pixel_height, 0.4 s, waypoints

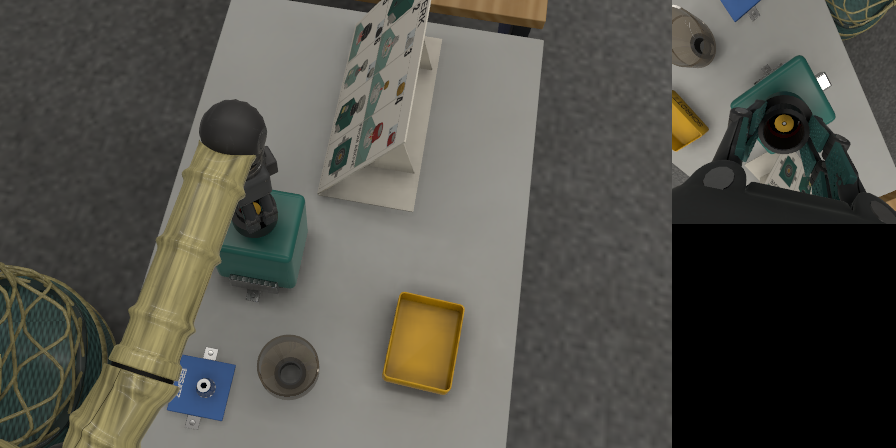R -133 1049 477, 0 100 1, -49 -1 87, 55. Camera 1275, 0 92 39, 100 0 0

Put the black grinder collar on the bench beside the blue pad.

R246196258500490500490
